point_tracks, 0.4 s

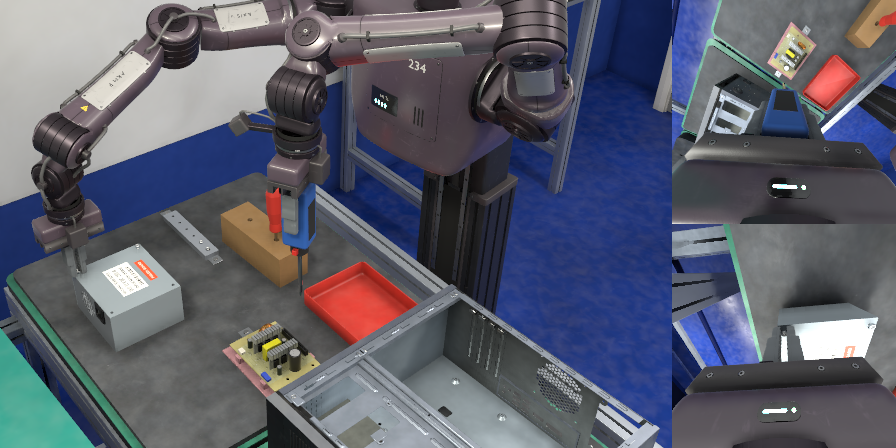R -473 80 1666, -2 79 61, 79 -36 50, 8. L -57 -12 1371, -2 79 61, 37 -56 74, 42. Base. Camera 1183, 2 -79 -61
0: (65.2, 213.9, 1.593)
1: (68.7, 269.6, 1.659)
2: (82.9, 263.7, 1.673)
10: (296.5, 147.5, 1.298)
11: (305.2, 203.8, 1.394)
12: (288.7, 226.6, 1.348)
base: (0.000, 0.000, 0.000)

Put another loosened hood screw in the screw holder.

0: (64.6, 208.5, 1.586)
1: (70.0, 263.8, 1.654)
2: (80.3, 259.6, 1.664)
10: (296.5, 146.9, 1.298)
11: (303.9, 205.1, 1.390)
12: (290.1, 224.2, 1.352)
